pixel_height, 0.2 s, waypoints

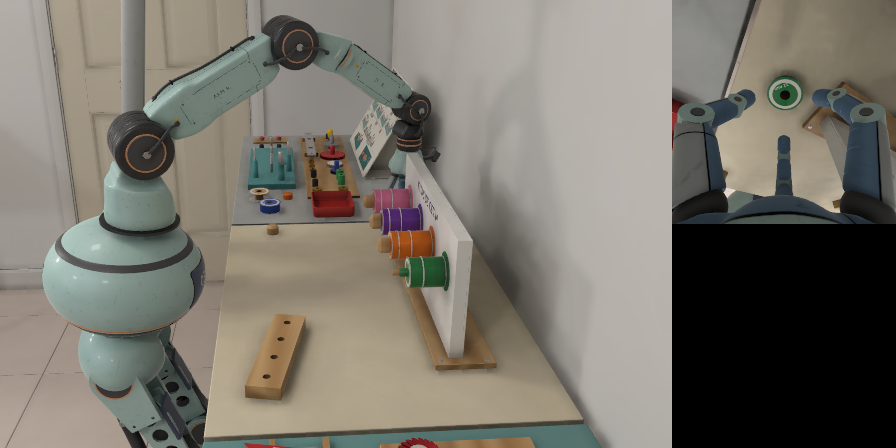R 177 655 1699, -1 100 0, 9 1 -100, 73, tips 0 -44 146, 39 22 146, -39 22 146. Base. Camera 729, 0 38 92, 100 -1 0

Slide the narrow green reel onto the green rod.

R404206071500500500501t500500500i500500500m499501500 B500501500
